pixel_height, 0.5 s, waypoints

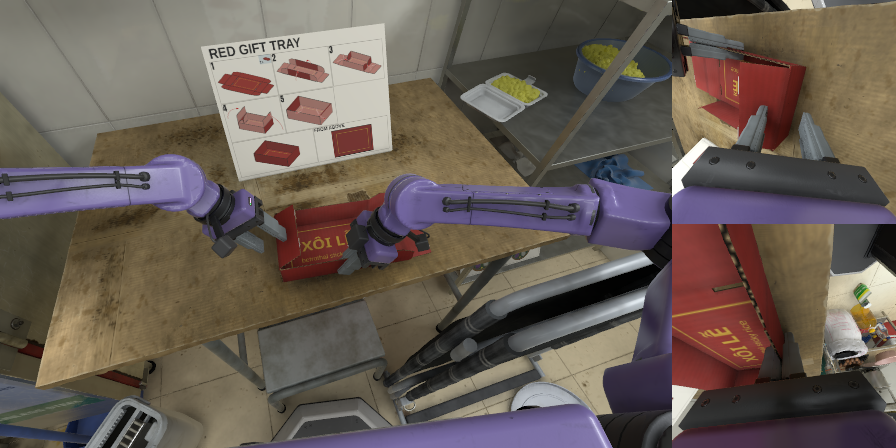R 19 552 296, -50 86 -9, 20 1 -98, 5. L -132 509 333, 48 87 10, -85 49 -18, 46. Base. Head -6 54. Camera 575, 0 81 59, 100 0 0

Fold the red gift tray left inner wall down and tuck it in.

R344266021500500499495 L278238060500500500501 B500500500 E499500
